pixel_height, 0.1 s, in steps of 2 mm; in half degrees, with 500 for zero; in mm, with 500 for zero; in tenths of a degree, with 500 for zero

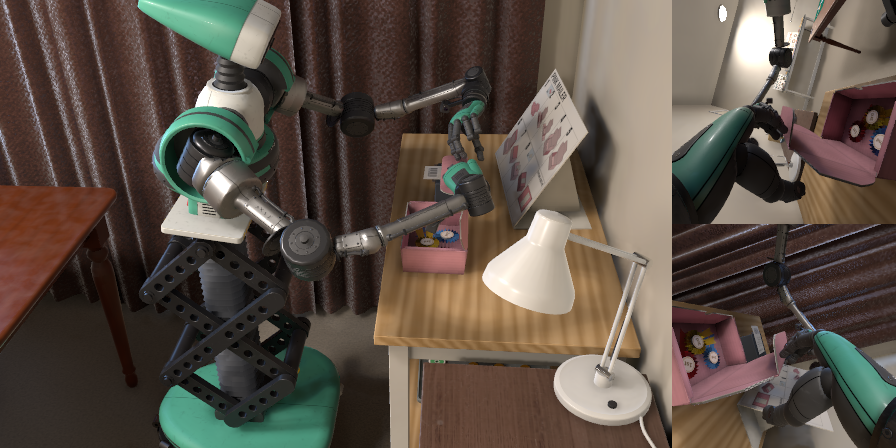R 244 794 1388, 39 73 56, -44 -39 81, 69, tips 15 5 124, 23 89 126, 6 88 125, -10 40 66, -22 39 59. L 280 796 1588, 19 73 -65, 67 39 63, 69, tips 15 -5 124, 23 -89 125, 6 -88 125, -10 -40 66, -21 -39 59. Base. Camera 1798, -3 52 85, 100 5 0

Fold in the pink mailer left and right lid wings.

R464200496502514502499t500500500i501500499m500500500r500500500l501500500 L467159494499487502499t500500500i500502500m500501500r500500500l500500500 B500500500
